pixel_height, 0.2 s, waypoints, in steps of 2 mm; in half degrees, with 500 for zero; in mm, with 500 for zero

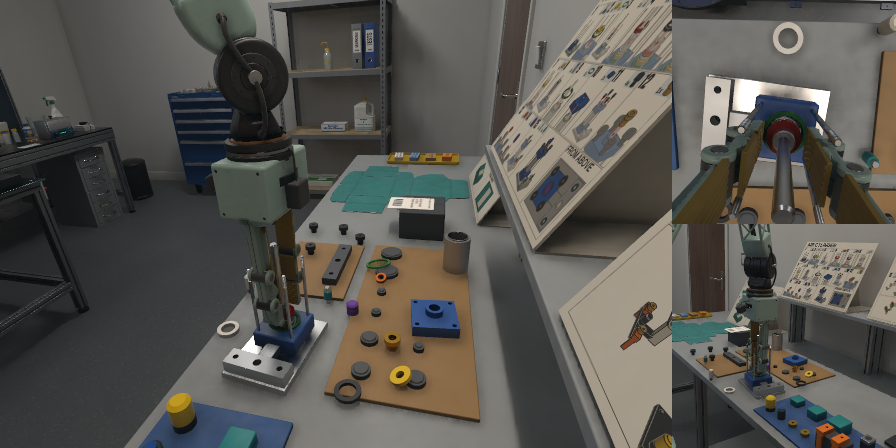R -108 362 507, 0 100 0, 37 0 93, 46. Camera 1248, -2 42 91, 100 5 0

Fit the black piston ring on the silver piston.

R278280460
